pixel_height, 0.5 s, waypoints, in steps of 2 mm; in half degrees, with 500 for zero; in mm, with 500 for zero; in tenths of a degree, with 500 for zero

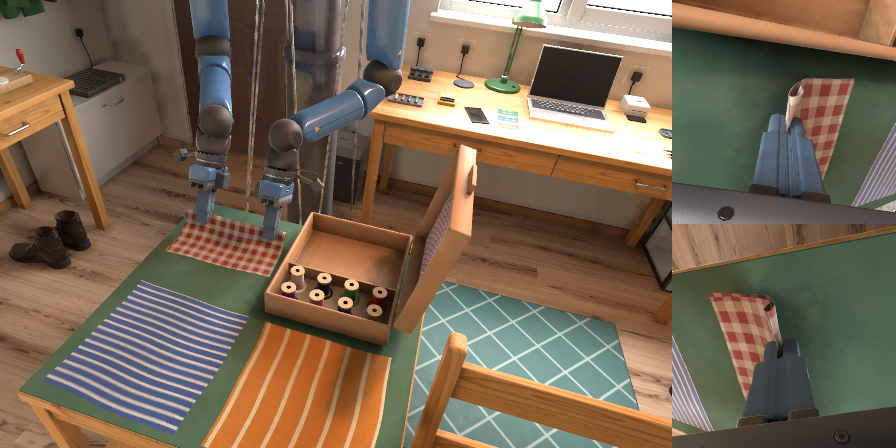R -264 644 816, -12 90 -42, 25 44 86, 2. L -103 646 772, -12 90 -42, -25 -44 -86, 2. Base. Camera 1465, 5 62 79, 100 -8 0

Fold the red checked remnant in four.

R210213403485500504501 L274229403485500505501 B500500500
